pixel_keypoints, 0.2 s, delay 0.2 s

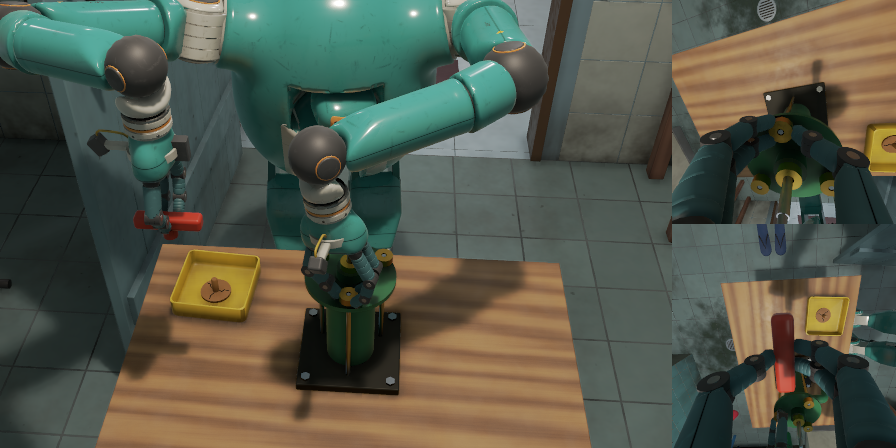R -229 -10 1123, 1 74 67, 7 -67 74, 15, tips 0 -16 144, 12 16 145, -12 16 145. L 14 94 1159, 16 76 63, -94 -9 34, 14, tips 0 15 144, 12 -17 146, -12 -16 146. Base. Camera 1049, -1 -74 -67

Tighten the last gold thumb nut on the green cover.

R317381500329495505333480495t500535479i500468481m500466480 L500497504506595500514604499t500468481i500529486m500526488 B500500500
